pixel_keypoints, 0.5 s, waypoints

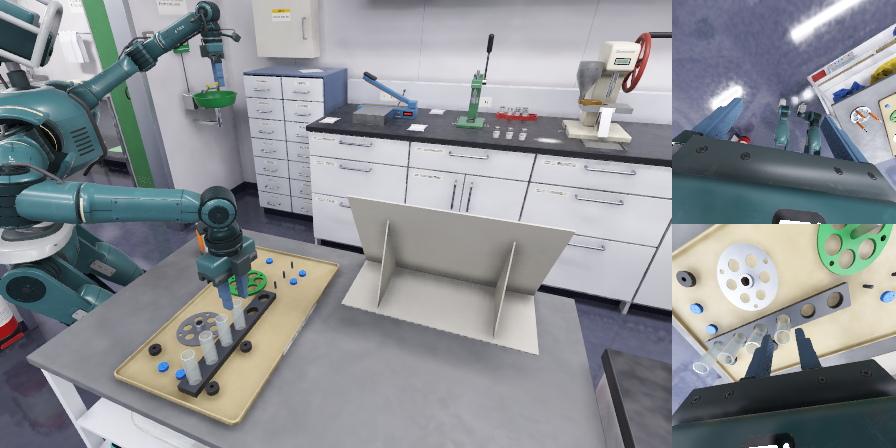R -207 151 758, 1 87 49, 52 -42 74, 31. L -412 -505 1299, 2 87 49, 38 45 -81, 110. Base. Camera 592, -2 -87 -49

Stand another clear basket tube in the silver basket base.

R391548513 L377228500 B500500500
